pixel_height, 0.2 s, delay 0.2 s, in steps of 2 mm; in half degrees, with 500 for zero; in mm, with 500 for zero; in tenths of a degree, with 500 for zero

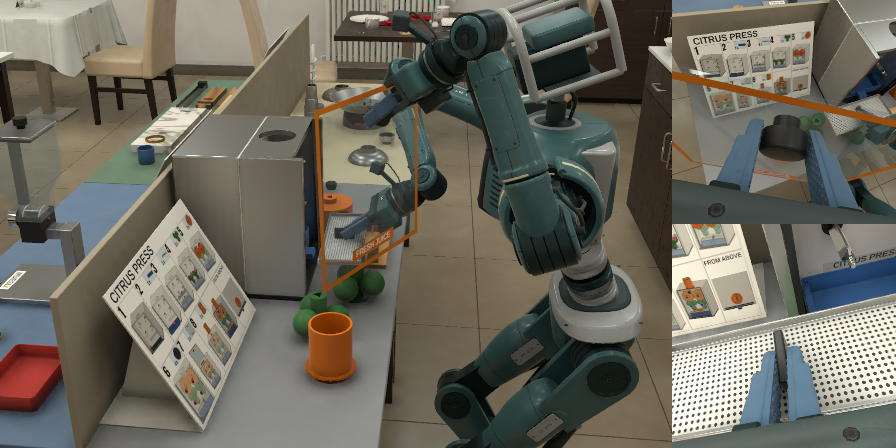R 20 743 1587, -81 58 8, 10 1 99, 7. L 65 361 1192, -60 67 44, 60 1 80, 35. Base. Camera 1685, 0 41 91, 100 1 0

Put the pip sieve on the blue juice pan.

R347231471500500500493 L380112663500500500465 B493437500
